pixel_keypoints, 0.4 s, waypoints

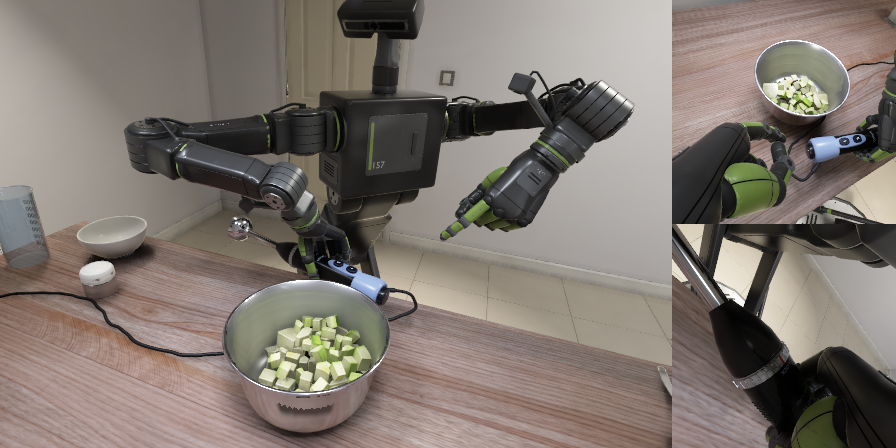R -30 106 765, 12 98 18, 44 -21 87, 17, tips 14 29 123, 21 63 125, 3 61 124, -13 65 121, -27 67 108. L 213 -16 619, -37 39 84, 52 -66 54, 0, tips 33 -78 94, 29 -110 121, 5 -40 64, -10 -37 59, -22 -37 55. Camera 1371, 3 -90 -43

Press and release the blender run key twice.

R429491519443576523448571508t499532487i499484494m501494497r501489496l502497500 L685431501t500499501i500500500m500500500r500500501l500501500
